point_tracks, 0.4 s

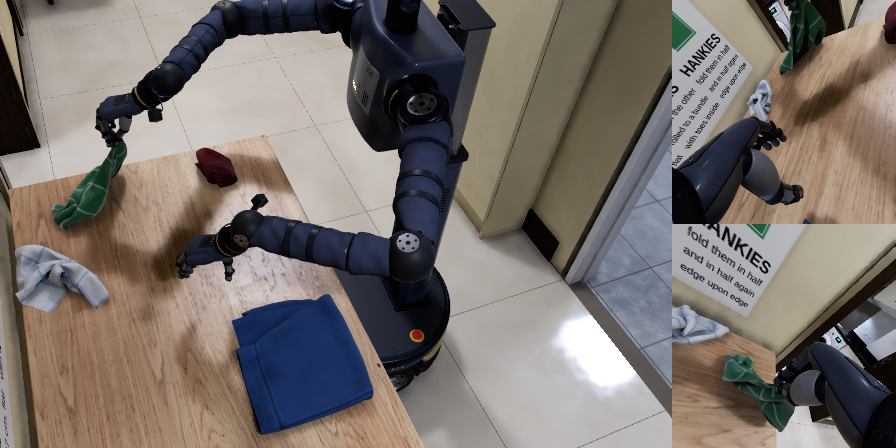R -534 -198 1554, -31 66 69, -94 -12 -31, 0, tips 14 42 125, 21 51 126, 2 49 126, -13 47 122, -28 49 109. L -274 101 1420, -7 67 74, 95 26 -15, 70, tips 15 -4 124, 21 -89 125, 4 -89 125, -12 -89 122, -27 -92 108. Base. Camera 2046, 6 -67 -74
0: (115.0, 100.5, 1.472)
1: (115.4, 140.7, 1.558)
2: (106.6, 139.4, 1.551)
3: (0.014, 0.042, 0.125)
4: (0.021, 0.051, 0.126)
5: (0.002, 0.049, 0.126)
6: (-0.013, 0.047, 0.122)
7: (-0.028, 0.049, 0.109)
10: (204.5, 233.3, 1.332)
11: (228.1, 275.3, 1.413)
12: (190.0, 263.9, 1.427)
13: (0.015, -0.004, 0.124)
14: (0.021, -0.089, 0.125)
15: (0.004, -0.089, 0.125)
16: (-0.012, -0.089, 0.122)
17: (-0.027, -0.092, 0.108)
base: (0.000, 0.000, 0.000)

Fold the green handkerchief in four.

0: (123.1, 76.2, 1.429)
1: (115.9, 119.3, 1.506)
2: (106.9, 117.6, 1.497)
3: (0.019, 0.075, 0.107)
4: (0.019, 0.030, 0.116)
5: (0.004, 0.041, 0.120)
7: (-0.027, 0.049, 0.109)
10: (204.5, 233.3, 1.332)
11: (228.2, 275.3, 1.413)
12: (190.0, 263.8, 1.427)
16: (-0.012, -0.090, 0.122)
